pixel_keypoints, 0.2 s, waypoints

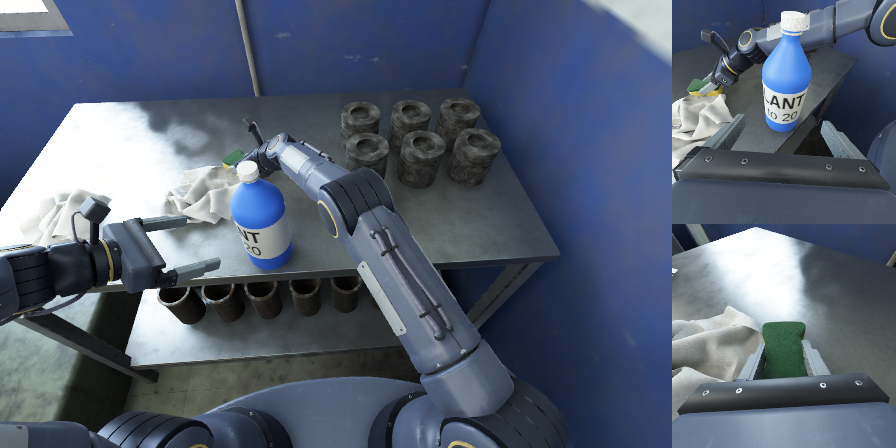R -258 -166 896, -67 -4 75, 58 -65 49, 50. L -243 31 566, 65 -16 75, 67 59 -45, 110. Camera 638, 0 -60 -80

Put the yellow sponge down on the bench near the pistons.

R434393522404410523420392518 L281549501378562501342492501
